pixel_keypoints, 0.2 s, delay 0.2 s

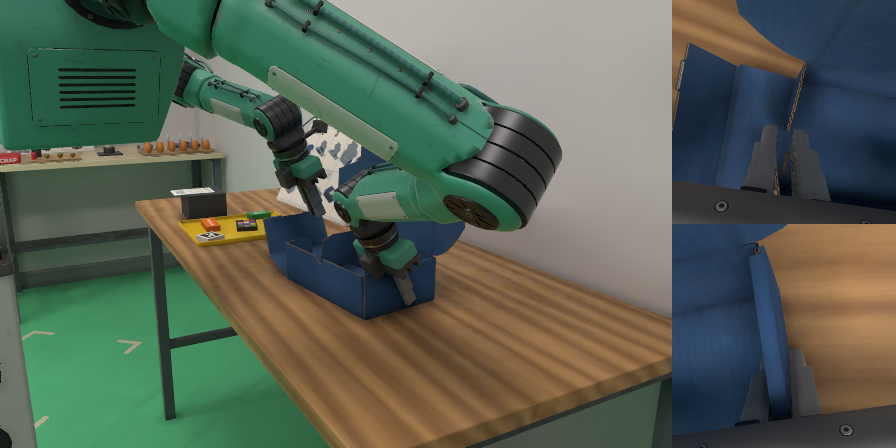R 121 124 1004, 38 79 48, 58 20 -79, 10. L -40 -30 1174, 34 82 46, 58 21 -79, 12. Base. Camera 392, 0 -97 -25

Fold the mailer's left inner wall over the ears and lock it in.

R543544505564616504573623508 L456381548470464536461461535 B500500500
